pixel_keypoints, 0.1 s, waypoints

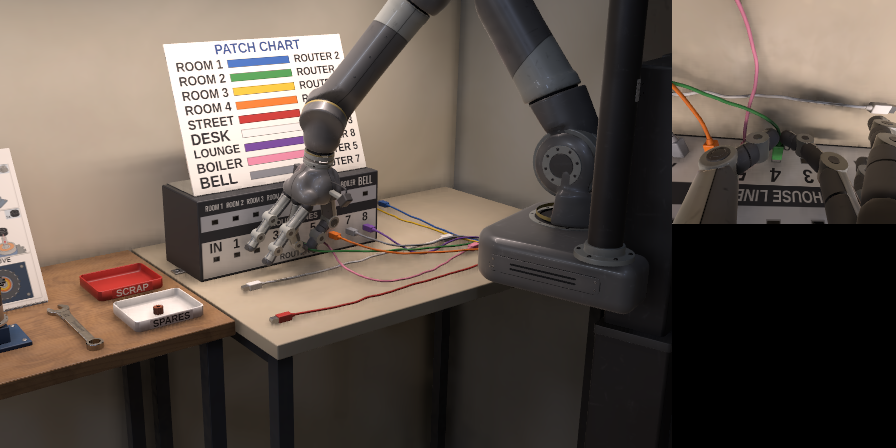R -63 40 1744, -15 90 42, -77 15 -62, 0, tips 0 -19 175, 30 112 167, 0 4 177, -30 113 167. Base. Camera 604, 0 -96 -29

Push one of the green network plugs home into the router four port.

R475447502471526503462529501t500530485i500492505m500459470r500493505 B500500499
